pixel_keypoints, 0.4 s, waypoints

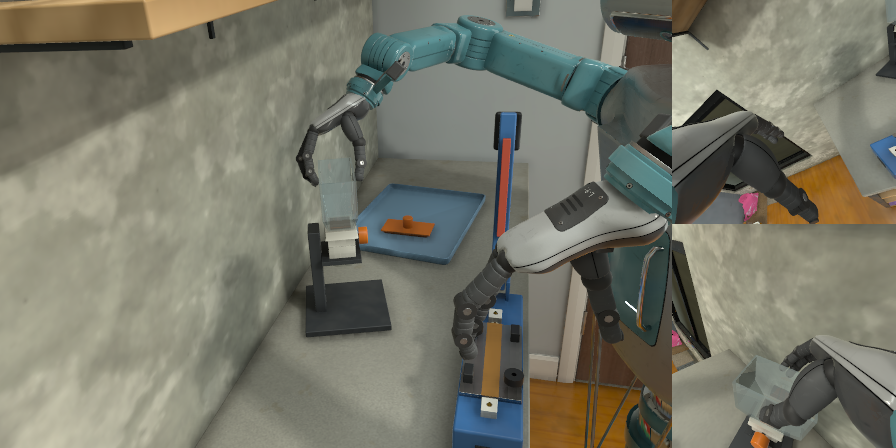R -1 -80 932, 9 99 -5, -100 9 -1, 57, tips 15 10 125, 21 82 125, 4 82 126. L 168 90 468, 7 89 45, 100 -5 -5, 96, tips 15 12 123, 21 -106 124, 4 -106 125. Base. Camera 619, -7 -89 -45

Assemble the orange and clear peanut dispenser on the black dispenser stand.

R490281491519386490475392490t500503500i500497500m500497500 L715465500 B500499500
